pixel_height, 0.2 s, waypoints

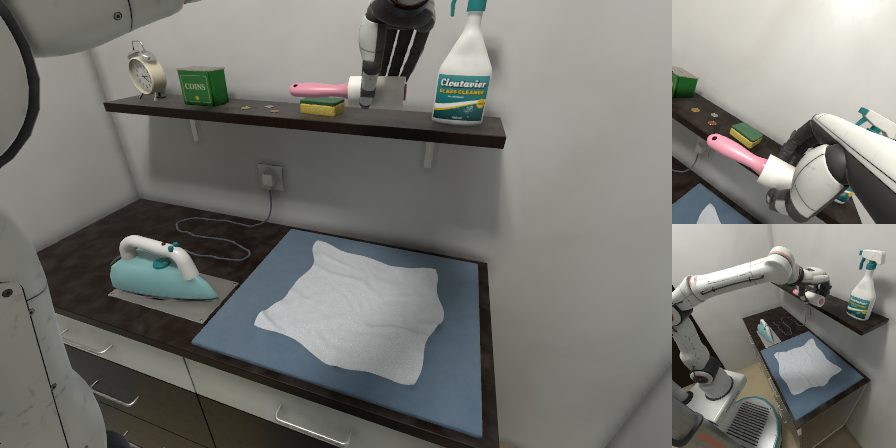R 61 96 661, -12 91 40, 19 -37 91, 46, tips 21 29 177, 30 96 178, 5 96 177, -18 95 173, -39 94 155. Camera 578, 0 51 86, 100 0 0

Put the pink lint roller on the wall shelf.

R378082481501501500485t499521496i499488497m500494498r500497499l500500500
